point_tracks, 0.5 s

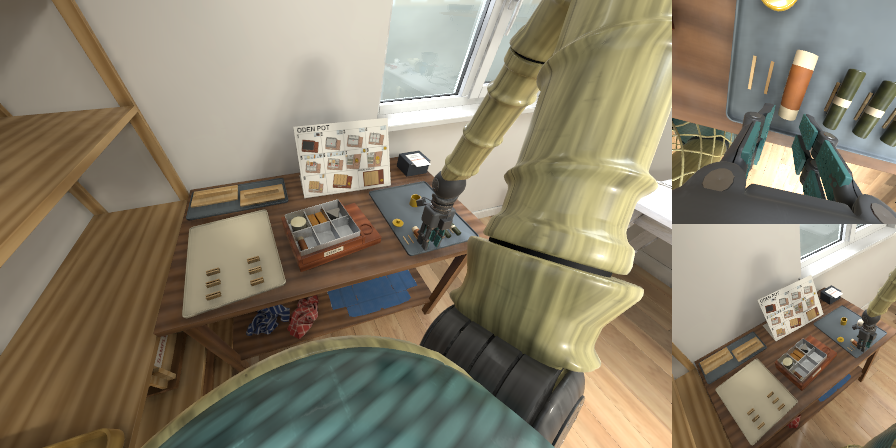R 330 59 794, 3 75 66, 96 -20 20, 35. Head -33 46. Camera 652, 0 -70 -72
0: (437.2, 213.0, 0.716)
1: (421.1, 241.2, 0.789)
2: (434.7, 237.9, 0.800)
head: (-0.570, 0.798)

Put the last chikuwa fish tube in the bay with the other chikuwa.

0: (436.4, 215.1, 0.721)
1: (420.4, 242.9, 0.795)
2: (434.0, 239.5, 0.806)
head: (-0.568, 0.798)
